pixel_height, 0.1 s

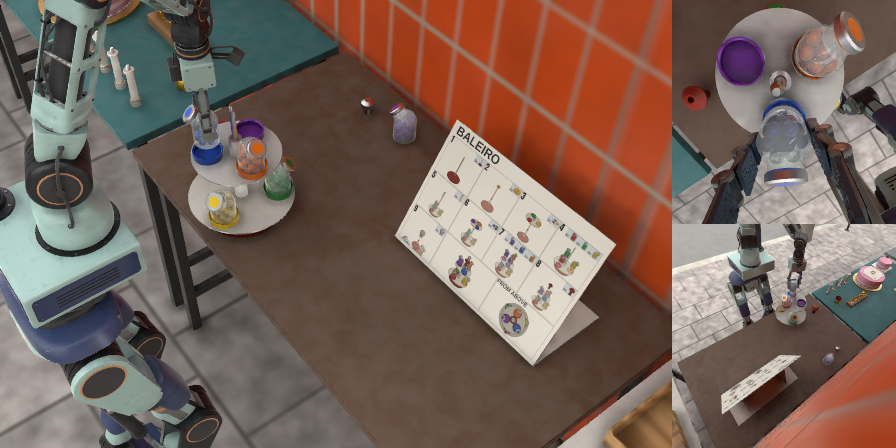R -274 1195 1328, -1 100 0, 29 0 -96, 54. Base. Camera 1463, 0 75 66, 100 0 0

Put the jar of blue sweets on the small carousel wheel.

R203128252500500500490
